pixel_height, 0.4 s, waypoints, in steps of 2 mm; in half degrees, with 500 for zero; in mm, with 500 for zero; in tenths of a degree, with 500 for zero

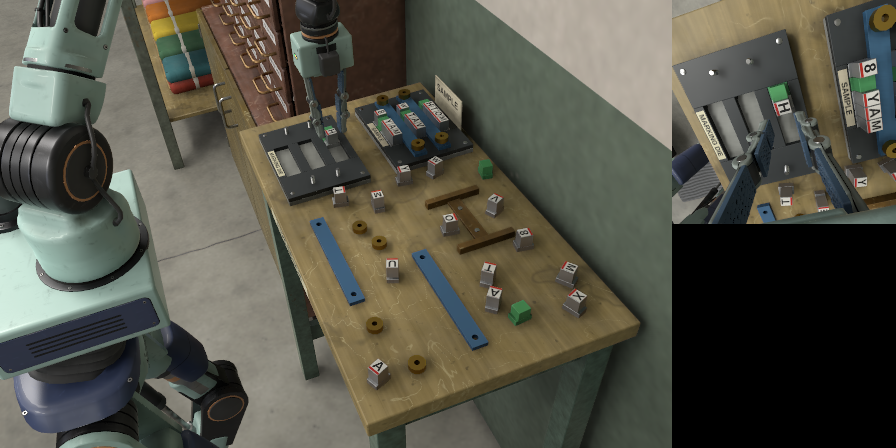R -74 688 1026, 0 100 0, 95 0 32, 30. Base. Camera 1622, -6 68 73, 100 9 0

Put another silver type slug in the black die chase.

R334147467500513500500 B500500500
